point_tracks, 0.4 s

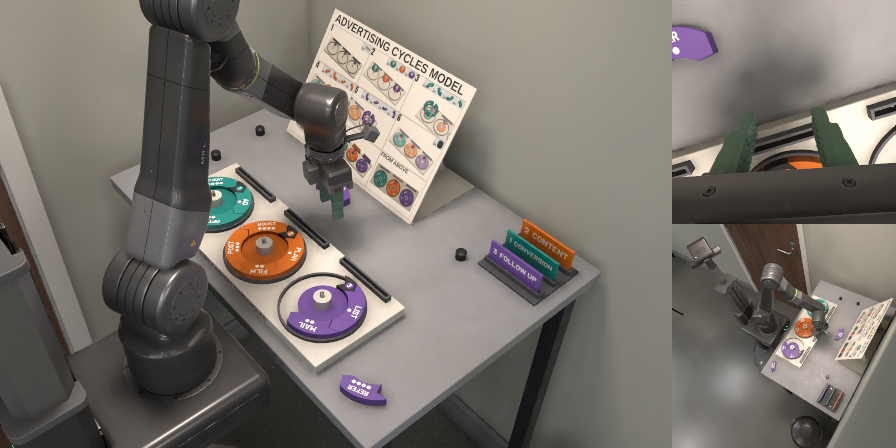R -9 -38 1442, 6 72 69, 43 61 -67, 46. Base. Camera 1040, 0 -73 -68
0: (326.3, 154.4, 1.359)
1: (323.4, 193.1, 1.464)
2: (337.9, 213.3, 1.420)
base: (0.000, 0.000, 0.000)

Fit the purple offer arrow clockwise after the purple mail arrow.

0: (331.7, 130.5, 1.413)
1: (337.7, 169.8, 1.517)
2: (329.3, 190.2, 1.470)
